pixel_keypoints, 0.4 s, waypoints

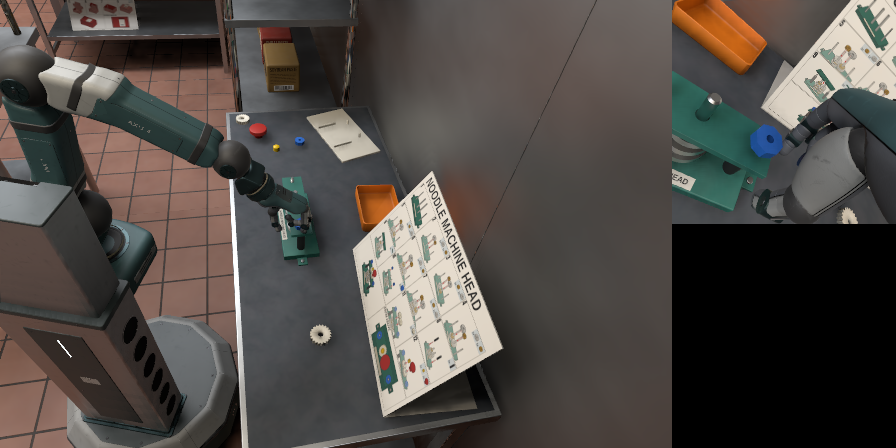R -105 9 1036, -6 68 73, 100 6 4, 25, tips 15 19 124, 15 76 125, 6 43 74. Base. Camera 883, 7 -68 -73

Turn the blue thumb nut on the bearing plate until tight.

R446444503439500503455501503t500500500i500495499m500500500 B500500500
